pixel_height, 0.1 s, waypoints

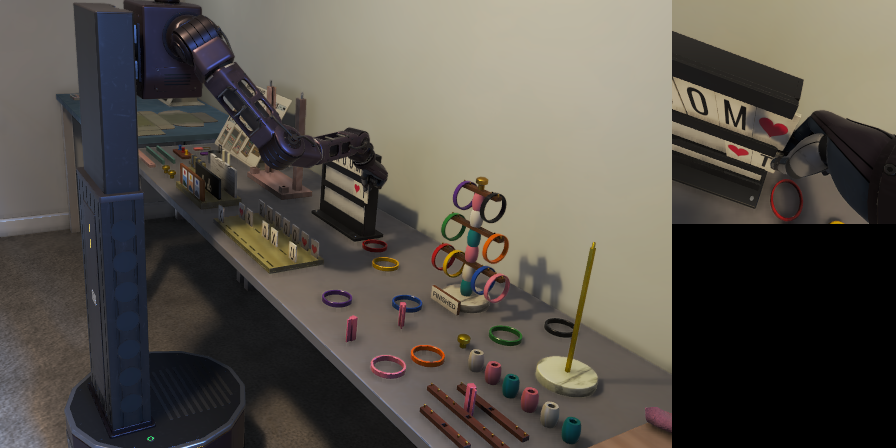R 132 588 1900, -18 92 34, 92 3 39, 0, tips 13 32 105, 14 43 106, 6 37 55, -8 35 48, -18 35 44. Base. Camera 738, 2 35 94, 100 -6 0

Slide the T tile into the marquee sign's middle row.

R368187148500500500501t501505498i500497499m500500501r500500500l500499501 B500501500
